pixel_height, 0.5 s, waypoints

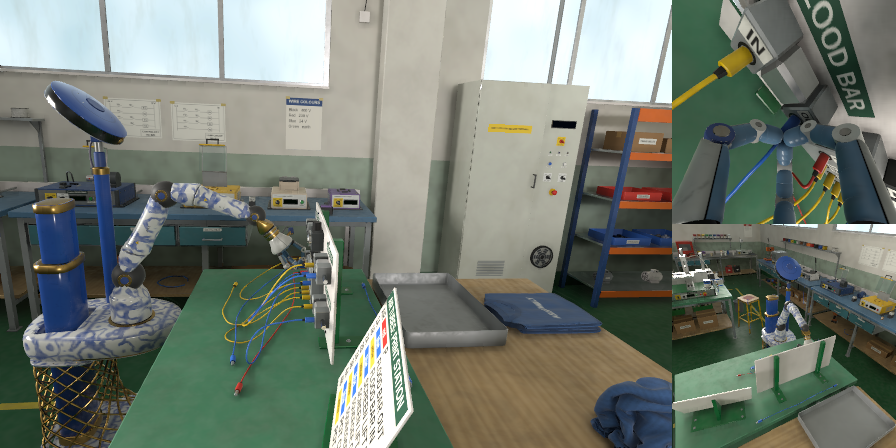R -113 536 1459, 66 75 0, 39 -34 -86, 4, tips 0 -10 132, 7 4 129, -9 6 133. Base. Camera 647, 1 24 97, 100 -4 0

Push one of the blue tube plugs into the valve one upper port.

R297265110500500500523t500489501i512507503m491504499 B500500500
